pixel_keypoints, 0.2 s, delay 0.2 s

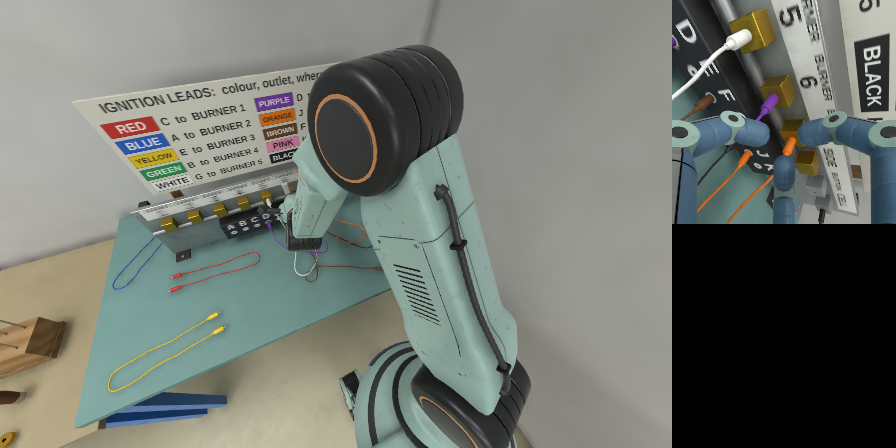R -141 -83 723, -27 -43 86, 62 -77 -19, 26, tips 0 -21 133, 18 10 133, -18 11 132. Base. Camera 1547, 0 -62 -78

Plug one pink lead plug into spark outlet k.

R461482476453469480461452479t500500500i500500500m500500500 B500500500
